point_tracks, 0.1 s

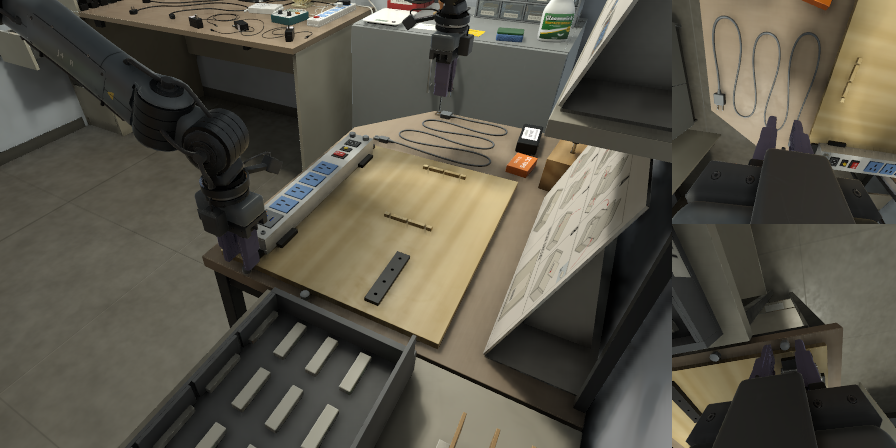R -154 51 725, 3 78 63, -86 -31 41, 31. L 238 -301 984, 3 78 62, -51 55 -66, 22. Base. Camera 531, -3 -78 -63
0: (227.1, 194.3, 0.650)
1: (252.5, 259.9, 0.715)
2: (228.3, 249.3, 0.736)
10: (449.8, 29.5, 0.909)
11: (439.2, 90.0, 0.970)
12: (445.9, 83.4, 0.998)
base: (0.000, 0.000, 0.000)

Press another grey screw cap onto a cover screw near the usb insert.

0: (227.0, 193.9, 0.650)
1: (252.4, 259.5, 0.715)
2: (228.1, 249.0, 0.736)
10: (449.7, 29.5, 0.909)
11: (439.2, 90.0, 0.970)
12: (445.9, 83.4, 0.998)
